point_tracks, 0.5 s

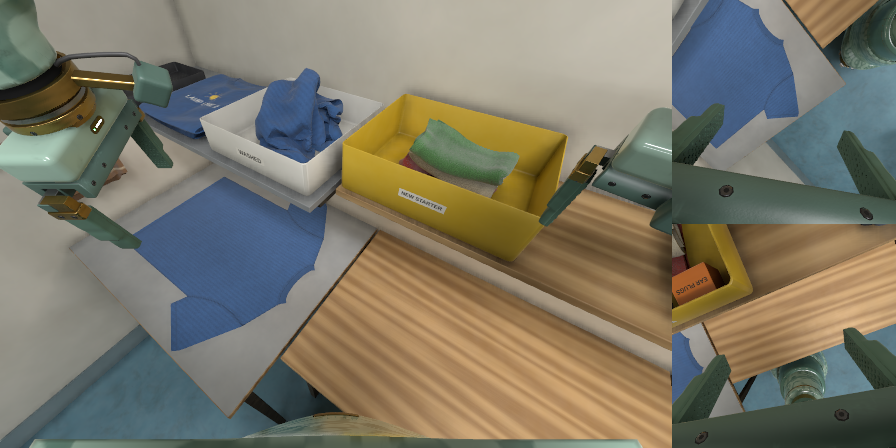R 277 19 258, 18 51 84, 72 51 -47, 110. L -235 -34 324, -1 50 87, 0 87 -50, 110. Base. Head 0 48. Camera 825, 0 -67 -74
0: (762.7, 151.8, 0.158)
1: (546.2, 210.1, 0.289)
2: (710.7, 284.0, 0.228)
10: (54.7, 110.2, 0.221)
11: (122.6, 243.1, 0.292)
12: (161.2, 156.1, 0.357)
base: (0.000, 0.000, 0.000)
head: (0.000, 0.836)

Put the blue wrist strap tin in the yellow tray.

done
